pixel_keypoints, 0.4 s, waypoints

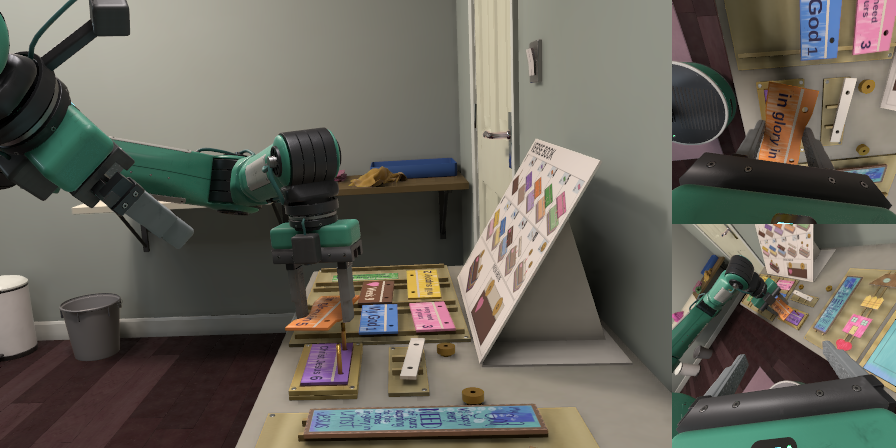R -169 -23 569, 38 44 82, 66 49 -57, 110. L -15 118 886, 11 98 17, 94 -5 -34, 54. Camera 354, -6 -98 -18

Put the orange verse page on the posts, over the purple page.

R201341500 L481520486514650499463652477
